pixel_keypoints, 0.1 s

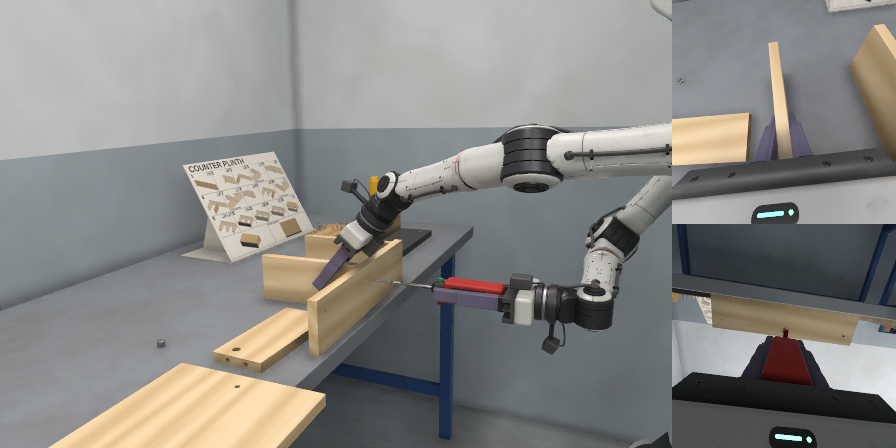R 205 126 1049, -90 -7 43, -43 20 -88, 42. L -28 120 1160, -55 71 43, 43 -20 88, 18. Base. Camera 420, -3 -98 -21

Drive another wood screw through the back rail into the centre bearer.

R668609502606591498600604506 L518525500488582493484586507 B500500500
